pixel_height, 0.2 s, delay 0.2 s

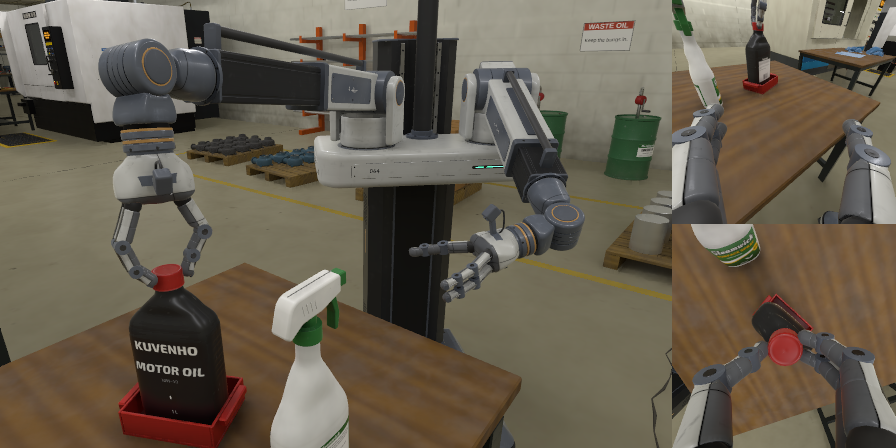R -220 252 523, 6 98 -17, -85 -4 -53, 30, tips 0 -24 145, 12 23 146, -12 23 146. L 161 345 701, -95 23 -19, -19 -1 98, 126, tips 0 76 145, 12 -74 147, -12 -74 147. Camera 489, -1 35 94, 100 2 0

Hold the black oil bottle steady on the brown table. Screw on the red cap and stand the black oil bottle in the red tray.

R167271232500500500485t500522492i500482493m500481493 L432268144t500500500i500500500m500500500
